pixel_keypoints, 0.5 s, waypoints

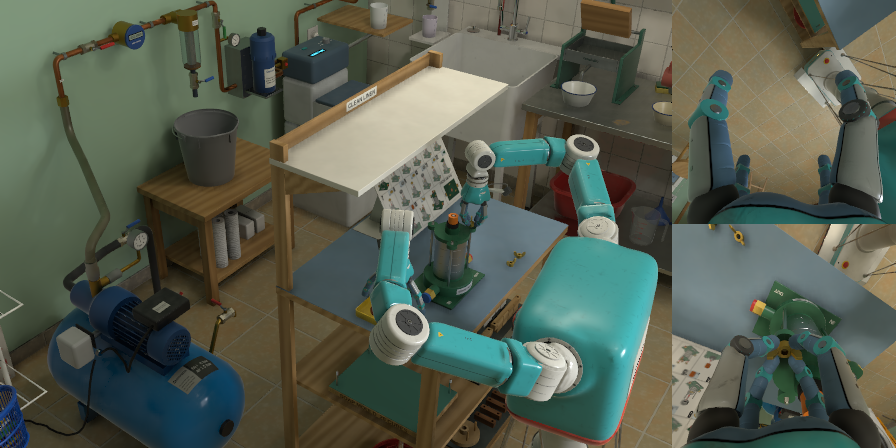R 398 -12 2333, 0 83 55, -80 33 -50, 19, tips 0 -16 123, 17 0 123, 0 16 123, -17 0 123. L 134 181 1866, 0 84 55, 47 -48 74, 126, tips 0 73 123, 73 0 123, 0 -73 123, -73 0 123. Base. Camera 1486, 0 -84 -55

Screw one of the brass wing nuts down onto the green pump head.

R638440500641490499627495501t500500500i501500500m500500500r500500500 L558552500 B500500500
